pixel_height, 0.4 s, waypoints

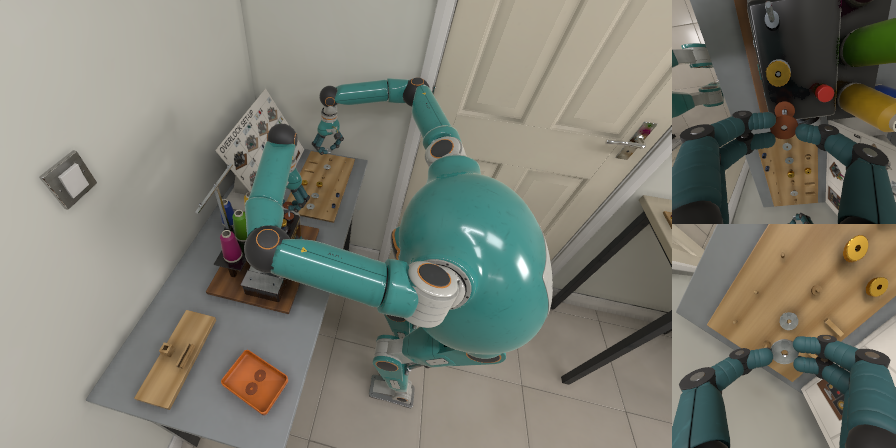R 0 828 1124, 0 100 1, -86 0 -50, 19, tips 0 -20 129, 12 17 130, -12 17 130. L -114 718 703, -1 100 1, -91 -1 41, 19, tips 0 20 130, 12 -16 131, -12 -16 131. Base. Camera 918, 3 75 66, 100 -4 0

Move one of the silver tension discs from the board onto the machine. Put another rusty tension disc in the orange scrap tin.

R322146160500453499486t500503498i500498499m500498499 L281222210500500500486t500492496i500506498m500505498 B500500500
